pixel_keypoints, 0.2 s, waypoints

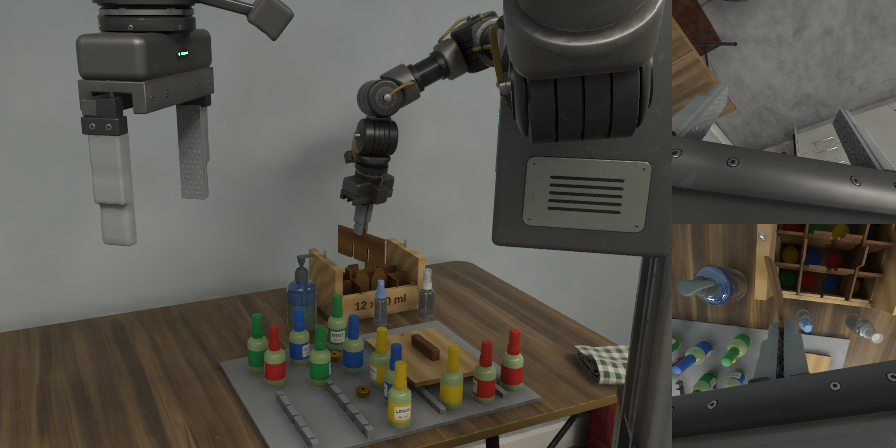R 53 9 1564, -14 89 43, 73 -20 65, 3. L -128 -16 531, 0 96 29, -23 29 -93, 110. Base. Camera 1441, 0 -96 -29

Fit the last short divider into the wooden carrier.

R534418534524493536529491532 L312215499 B500500500
